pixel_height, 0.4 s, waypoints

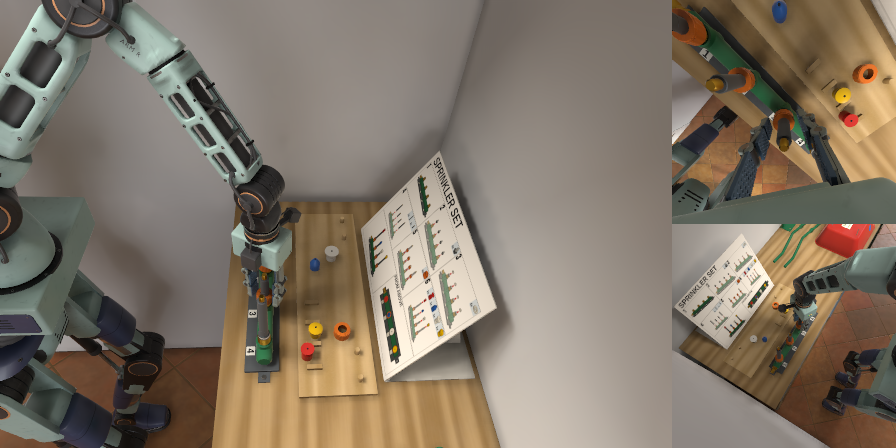R -85 820 581, 0 100 -1, 91 0 -41, 46. Base. Camera 912, 6 72 69, 100 -8 0

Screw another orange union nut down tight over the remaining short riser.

R264290092501396501500 B500500500
